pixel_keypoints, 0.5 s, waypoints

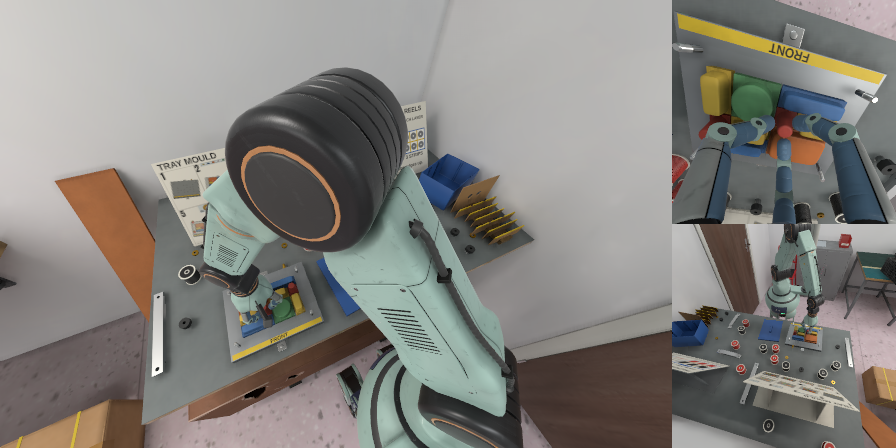R -202 230 623, 1 62 79, -99 11 -8, 25, tips 0 -21 147, 17 10 146, -18 10 146. Base. Head -25 52. Camera 1521, 0 -62 -79

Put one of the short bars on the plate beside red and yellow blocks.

R447563467476607445436581498t500460500i535520500m466520500 B500500500 E500499
